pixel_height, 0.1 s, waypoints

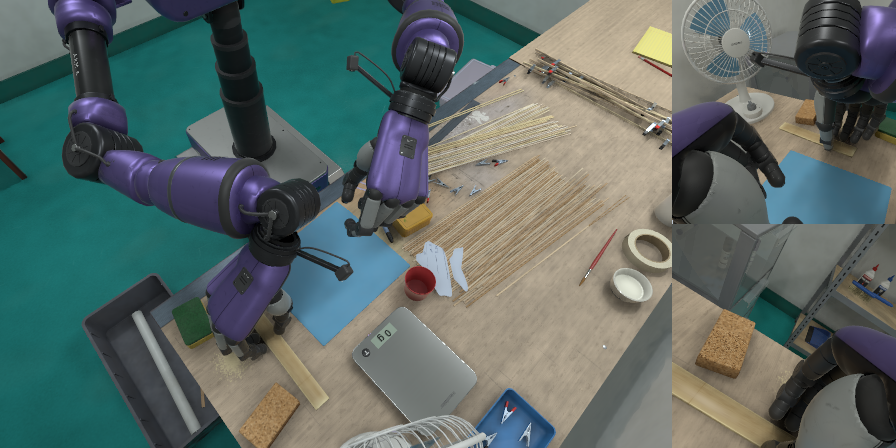R -145 840 258, 10 99 -3, -76 6 -65, 28, tips 26 54 218, 37 109 219, 7 108 218, -22 111 213, -48 114 191. L 27 709 489, -45 89 -6, -7 3 100, 25, tips 29 -46 196, 29 -119 197, 11 -76 130, -17 -70 116, -37 -68 105. Camera 866, 0 84 54, 100 0 0

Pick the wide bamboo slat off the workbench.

R268335021501500499502t499500499i500501500m500504503l500500500 L347213157500499499501t501500499i500500500m500499500r500500500l501500499
